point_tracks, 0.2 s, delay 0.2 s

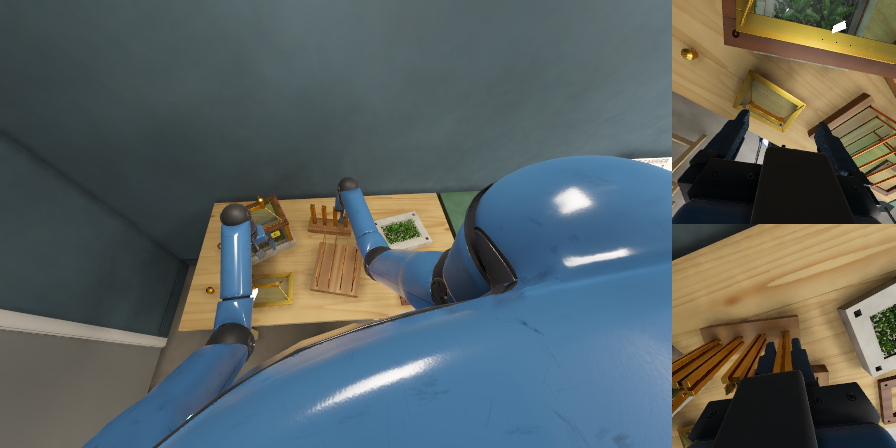R 46 -41 1011, 1 40 92, 100 5 -3, 22. L -276 100 812, 0 54 84, 89 -39 25, 94. Base. Camera 957, 0 -54 -84
0: (346.3, 200.6, 0.901)
1: (340.5, 213.5, 1.011)
2: (350.0, 214.0, 1.010)
10: (247.3, 234.3, 0.711)
11: (273.3, 244.3, 0.827)
12: (242.6, 257.6, 0.798)
base: (0.000, 0.000, 0.000)

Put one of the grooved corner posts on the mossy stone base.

0: (346.4, 198.6, 0.890)
1: (343.1, 212.0, 1.000)
2: (347.6, 212.2, 1.000)
